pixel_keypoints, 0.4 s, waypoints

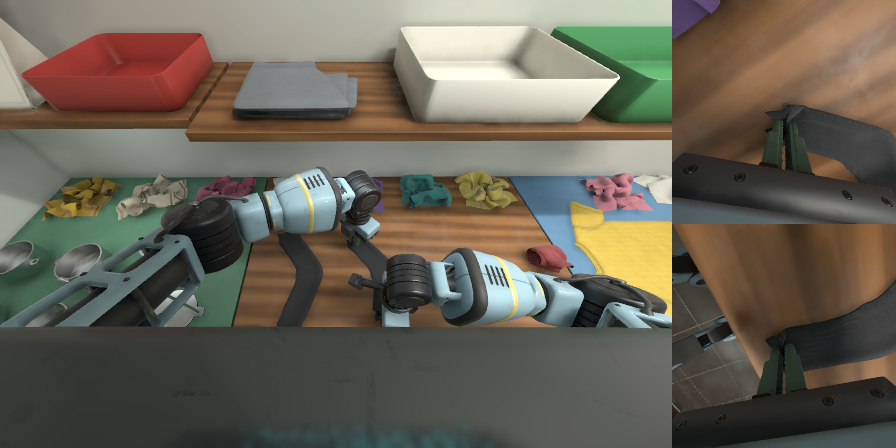R 120 216 543, 0 59 81, 13 -80 58, 5. L 55 49 664, 0 58 81, 69 59 -42, 6. Base. Head 0 54. Camera 1362, 0 -58 -81

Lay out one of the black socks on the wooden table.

R559606509548639505548618512 L522489502520528505516523499 E500500
